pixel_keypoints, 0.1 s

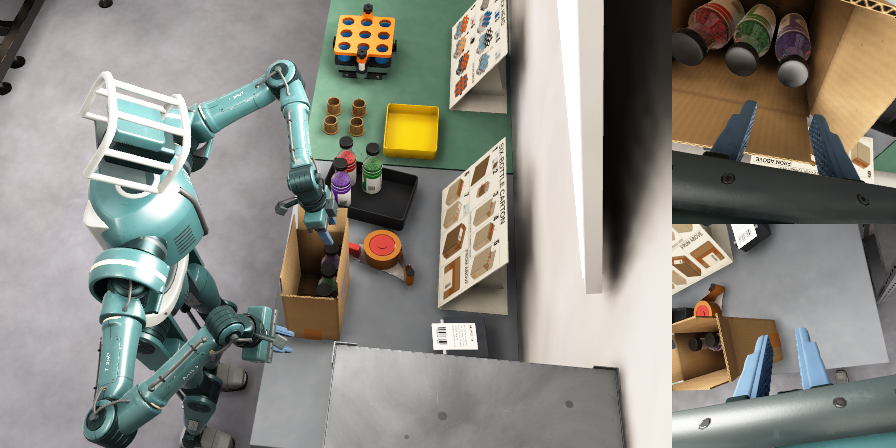R -107 256 1646, 53 28 80, -10 96 -27, 24. L -15 17 1923, 29 57 77, 13 -82 56, 52. Base. Camera 2703, -2 -59 -81

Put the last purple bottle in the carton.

R416660500 L475451487490474490491512486 B500500500
